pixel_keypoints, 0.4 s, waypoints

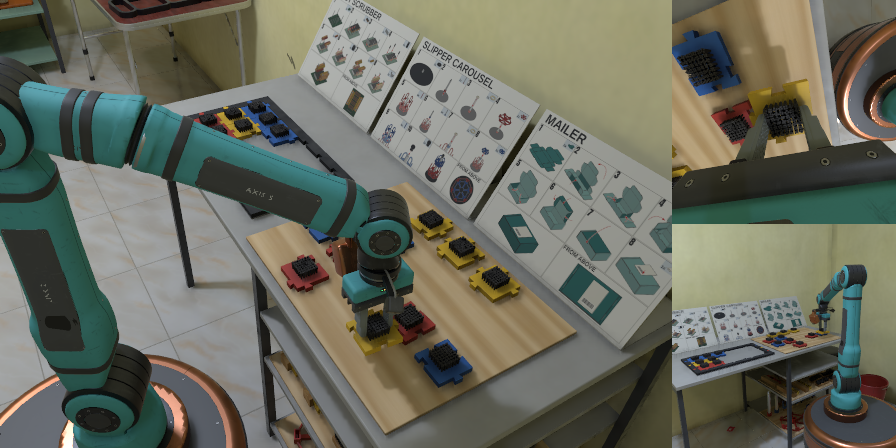R 67 174 1061, -1 78 63, -90 27 -35, 41. Camera 893, 2 -77 -63

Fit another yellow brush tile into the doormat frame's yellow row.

R502481613512548604489560609
